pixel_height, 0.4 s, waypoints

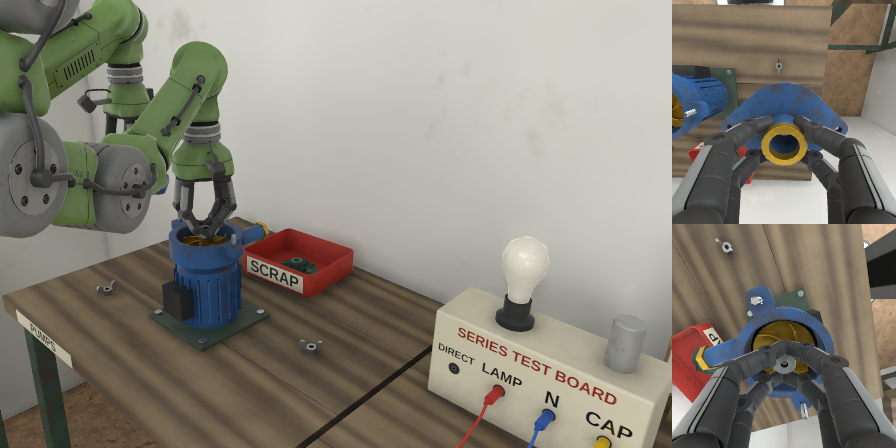R -201 403 915, 0 100 0, -87 0 -49, 0, tips 19 -2 144, 18 5 146, -18 4 144, -18 -4 146. L -359 346 1067, 2 100 -1, -75 1 66, 19, tips 20 17 146, 18 -18 146, -18 -16 146, -18 17 145. Base. Camera 576, 1 39 92, 100 -4 0

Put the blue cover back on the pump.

R205226174500607500501t499530477i500455458m500456460r500547456 L134162233500500500486t496465479i505550462m505548463r505453462 B500500500
